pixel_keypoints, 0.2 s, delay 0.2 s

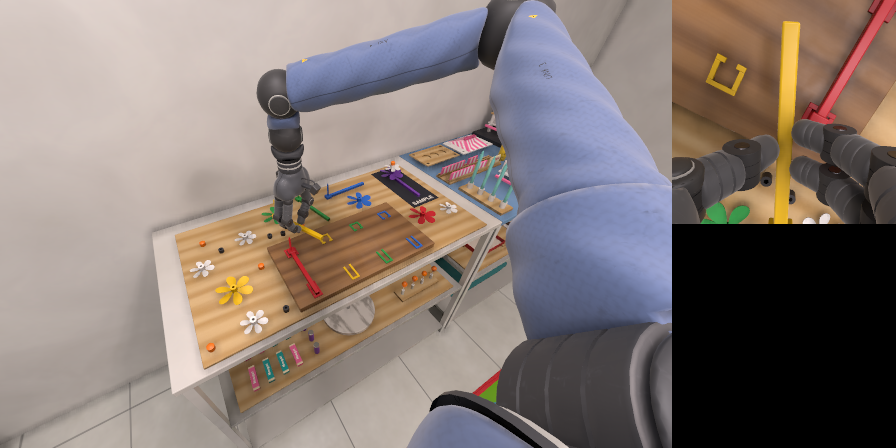R -113 -7 808, 0 74 67, -58 55 -60, 8, tips 0 -15 177, 15 15 178, -15 16 178. Base. Head -28 41. Camera 660, 0 -75 -66

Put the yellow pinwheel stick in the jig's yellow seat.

R496460471500509467494513478t500505498i500496499m500497499 B500500500
